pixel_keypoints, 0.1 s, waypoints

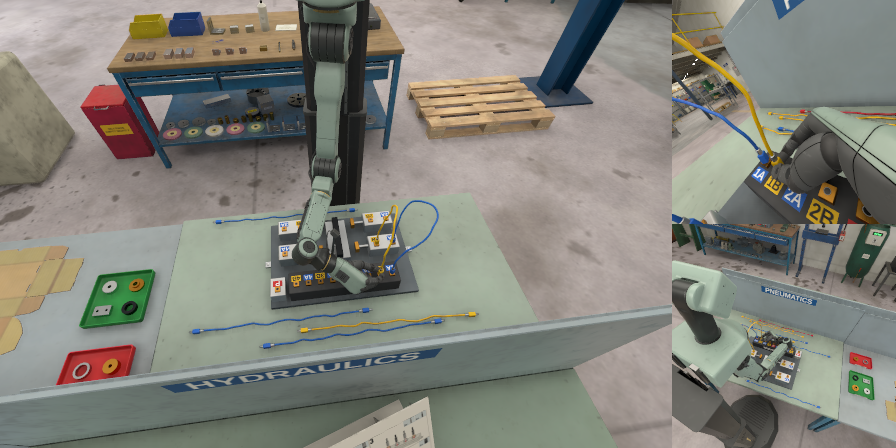R 141 166 1060, 76 2 65, 45 71 -54, 0, tips 22 44 148, 22 70 150, 8 54 76, -14 52 67. Base. Camera 1033, -1 -62 -79

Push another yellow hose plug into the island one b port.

R515577513538568513541575513t504536482i508463480m500500500r500500500 B500500500
